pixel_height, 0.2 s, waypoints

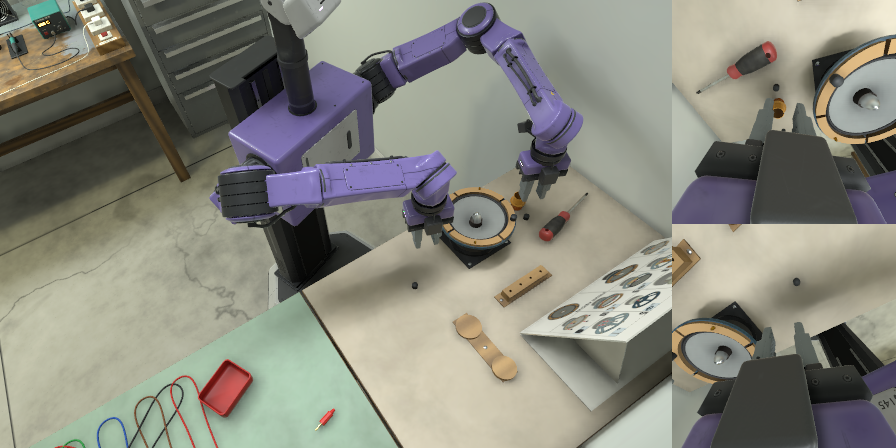R 110 871 591, 1 100 0, -98 1 -19, 30. L 369 882 709, 0 100 -1, -99 0 -10, 30. Base. Camera 1000, -8 80 59, 99 10 0

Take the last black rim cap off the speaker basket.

R433218141500521500500 L527194139500517500500 B500500500
